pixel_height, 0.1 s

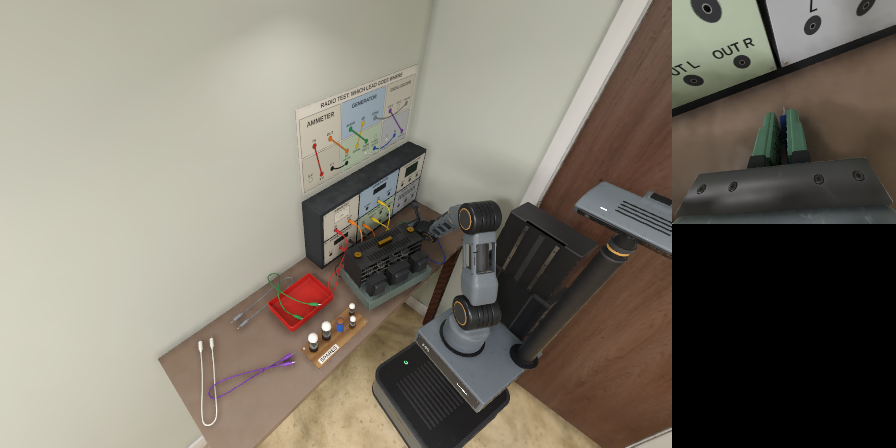R 314 1017 1079, -45 54 71, 85 0 53, 11. Base. Camera 1039, 1 68 73, 100 -1 0

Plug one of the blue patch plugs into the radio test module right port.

R404223039503495498490 B500500500
